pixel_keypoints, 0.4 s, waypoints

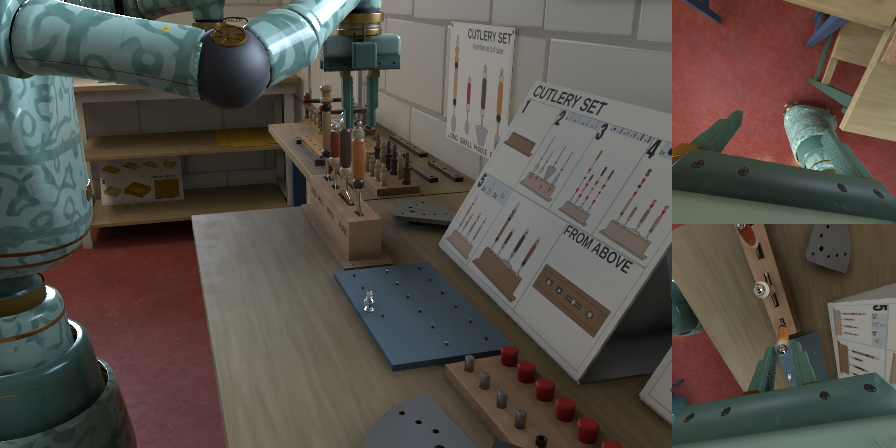R 36 -157 1006, 2 94 33, 99 -7 14, 23. L -258 -268 1422, 1 94 33, 24 32 -92, 110. Base. Camera 402, -1 -94 -33

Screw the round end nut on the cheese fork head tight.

R522218499517342507529343492 L374222500 B500500500
